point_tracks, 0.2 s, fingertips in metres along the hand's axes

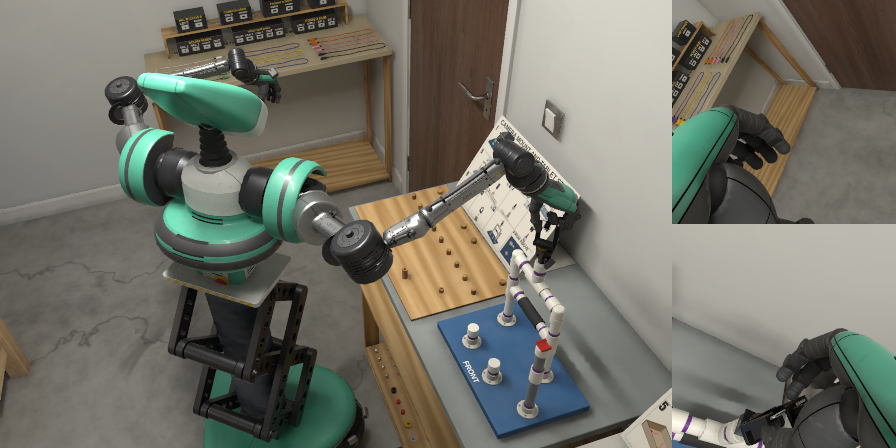R 442 2 1274, 7 75 66, 99 -11 3, 34, tips 14 26 124, 21 80 125, 4 69 126, -9 33 67, -20 34 61. L -207 -374 1934, 7 75 66, -41 63 -66, 60, tips 15 -9 124, 21 -84 125, 4 -84 125, -13 -85 122, -28 -87 109. Base. Camera 1298, -7 -75 -66
0: (558.0, 177.9, 1.195)
1: (535.3, 225.3, 1.273)
2: (560.6, 222.4, 1.275)
3 thumb: (0.014, 0.026, 0.124)
4 index: (0.021, 0.080, 0.125)
5 middle: (0.004, 0.069, 0.126)
6 ring: (-0.009, 0.033, 0.067)
7 little: (-0.020, 0.034, 0.061)
10: (263.5, 69.6, 1.855)
11: (263.0, 110.8, 1.908)
12: (275.3, 98.0, 1.961)
13 thumb: (0.015, -0.009, 0.124)
14 index: (0.021, -0.084, 0.125)
15 middle: (0.004, -0.084, 0.125)
16 ring: (-0.013, -0.085, 0.122)
17 little: (-0.028, -0.087, 0.109)
base: (0.000, 0.000, 0.000)

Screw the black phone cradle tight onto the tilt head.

0: (561.1, 178.3, 1.192)
1: (538.8, 221.5, 1.281)
2: (563.6, 226.8, 1.263)
3 thumb: (0.018, 0.029, 0.124)
5 middle: (0.005, 0.067, 0.126)
7 little: (-0.019, 0.035, 0.061)
10: (263.9, 69.7, 1.855)
11: (263.3, 110.8, 1.908)
12: (275.6, 98.2, 1.961)
15 middle: (0.004, -0.085, 0.125)
